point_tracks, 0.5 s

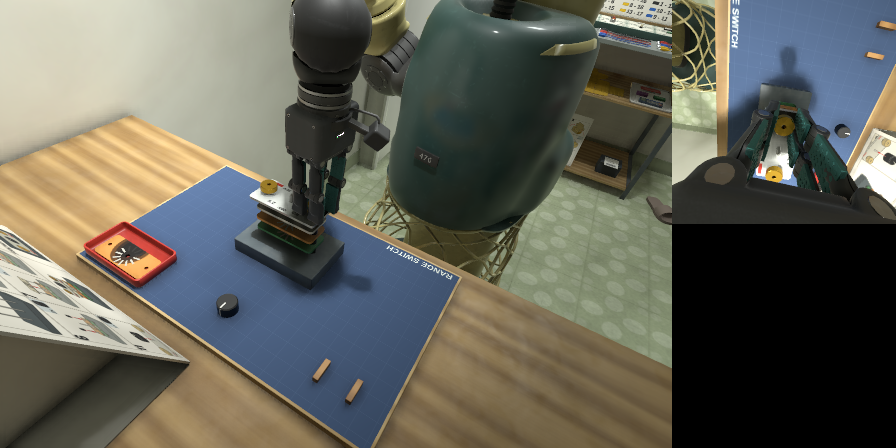R -28 -32 573, -10 75 65, -61 47 -63, 22. Camera 1291, 10 -75 -65
0: (321.3, 123.6, 0.494)
1: (324.5, 194.1, 0.586)
2: (305.5, 207.0, 0.560)

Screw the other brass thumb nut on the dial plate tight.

0: (321.1, 124.2, 0.495)
1: (327.5, 192.1, 0.592)
2: (301.7, 210.1, 0.555)
